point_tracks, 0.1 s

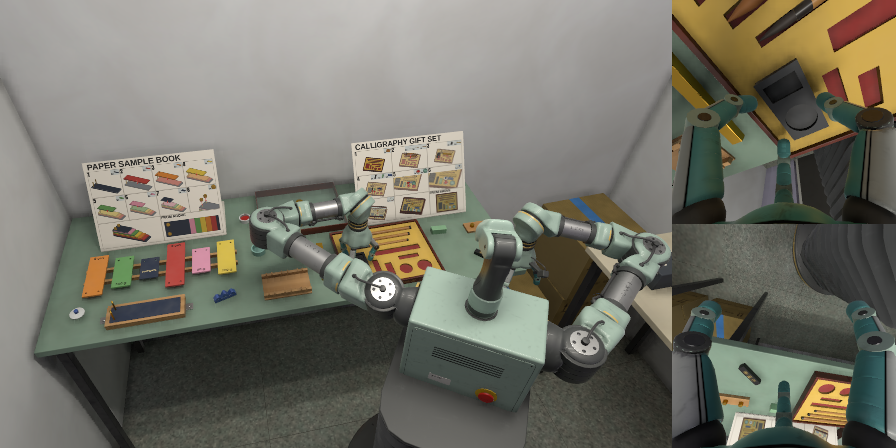R 510 165 1389, -1 74 67, -100 -4 3, 142, tips 0 -82 147, 71 41 147, -71 41 147. L 63 116 1522, -1 74 67, 97 -15 19, 73, tips 0 49 147, 37 -21 147, -36 -21 147. Base. Camera 1159, 1 -74 -67
0: (518.8, 250.5, 1.308)
1: (535.3, 280.2, 1.386)
2: (480.0, 277.7, 1.391)
3: (0.000, -0.082, 0.147)
4: (0.071, 0.041, 0.147)
5: (-0.071, 0.041, 0.147)
10: (356.2, 231.8, 1.442)
11: (368.3, 256.4, 1.531)
12: (340.7, 261.1, 1.514)
13: (0.000, 0.049, 0.147)
14: (0.037, -0.021, 0.147)
15: (-0.036, -0.021, 0.147)
base: (0.000, 0.000, 0.000)

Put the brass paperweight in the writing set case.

0: (518.8, 250.4, 1.308)
1: (535.3, 280.0, 1.386)
2: (480.0, 277.6, 1.390)
10: (344.6, 222.2, 1.429)
11: (355.8, 248.1, 1.517)
12: (331.2, 251.6, 1.503)
13: (0.000, 0.046, 0.146)
14: (0.030, -0.017, 0.147)
15: (-0.030, -0.017, 0.147)
